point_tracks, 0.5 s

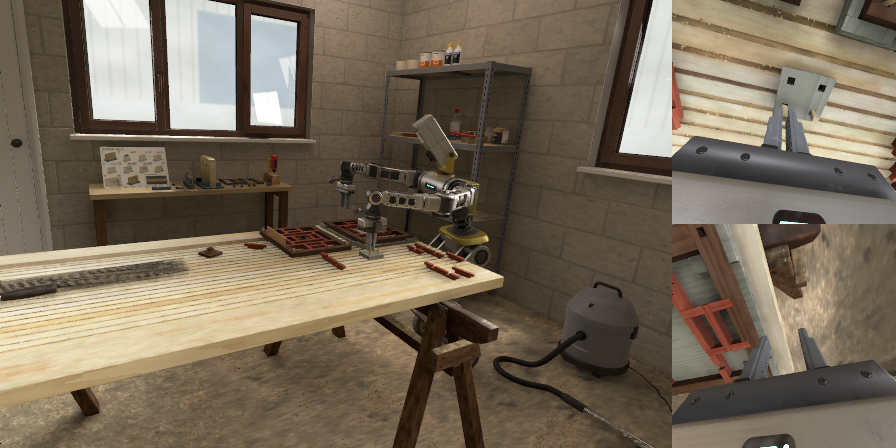R 47 -99 2237, -6 97 25, -51 -25 83, 40. L 140 94 1695, -6 97 25, 86 -8 51, 7. Base. Camera 1312, 6 -97 -25
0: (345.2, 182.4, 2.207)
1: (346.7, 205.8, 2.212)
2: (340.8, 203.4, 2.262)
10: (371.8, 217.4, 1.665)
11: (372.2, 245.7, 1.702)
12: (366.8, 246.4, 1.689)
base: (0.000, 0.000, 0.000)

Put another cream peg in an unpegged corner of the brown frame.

10: (382.5, 203.1, 1.713)
11: (381.9, 231.0, 1.748)
12: (378.1, 231.4, 1.738)
